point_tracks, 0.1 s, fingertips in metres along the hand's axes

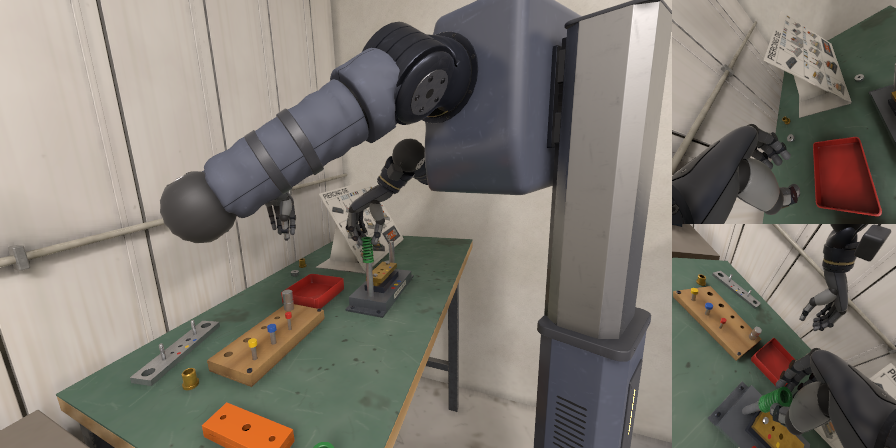R 75 38 780, 8 97 24, -95 0 31, 20, tips 15 28 124, 21 63 125, 4 65 126, -12 59 122, -28 61 109. L -128 23 852, 8 97 21, -3 21 -98, 35, tips 15 -22 125, 21 -72 125, 4 -72 126, -13 -72 121, -28 -75 109. Base. Camera 1206, -8 -97 -21
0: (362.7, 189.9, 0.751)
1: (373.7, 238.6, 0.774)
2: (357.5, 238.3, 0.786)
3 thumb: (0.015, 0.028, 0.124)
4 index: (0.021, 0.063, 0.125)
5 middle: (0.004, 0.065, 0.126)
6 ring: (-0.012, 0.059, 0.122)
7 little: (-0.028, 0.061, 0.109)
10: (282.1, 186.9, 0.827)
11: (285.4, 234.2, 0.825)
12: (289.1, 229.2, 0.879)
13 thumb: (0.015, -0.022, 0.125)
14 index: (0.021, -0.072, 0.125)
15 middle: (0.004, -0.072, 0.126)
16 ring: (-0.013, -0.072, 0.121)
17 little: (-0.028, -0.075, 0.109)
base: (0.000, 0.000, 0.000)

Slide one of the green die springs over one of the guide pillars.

0: (363.2, 192.4, 0.752)
1: (371.1, 240.9, 0.778)
2: (361.0, 240.7, 0.785)
3 thumb: (0.015, 0.039, 0.122)
4 index: (0.020, 0.057, 0.123)
5 middle: (0.005, 0.059, 0.124)
7 little: (-0.028, 0.060, 0.109)
10: (282.2, 186.8, 0.827)
11: (285.5, 234.1, 0.825)
12: (289.2, 229.2, 0.879)
